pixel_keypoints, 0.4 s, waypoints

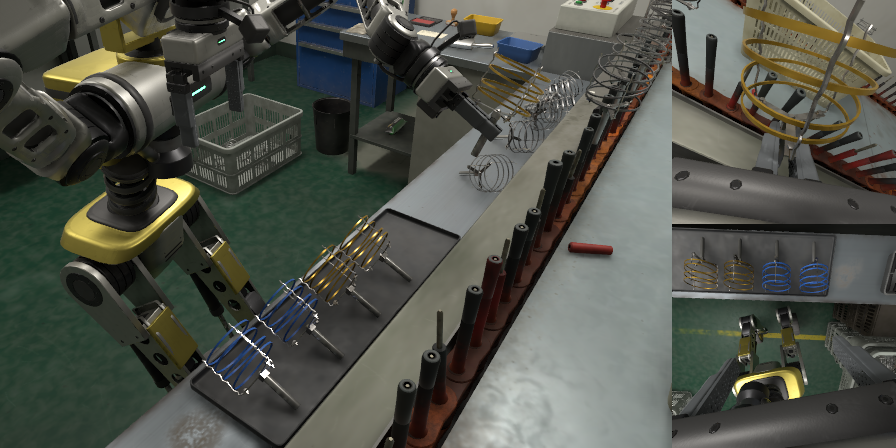R -165 -143 709, -2 81 58, -34 54 -77, 110. L 236 -142 795, 71 70 -11, -41 28 -87, 11. Base. Camera 682, 2 -81 -58

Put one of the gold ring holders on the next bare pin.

R367206500 L621293445686369436692361420 B500500500
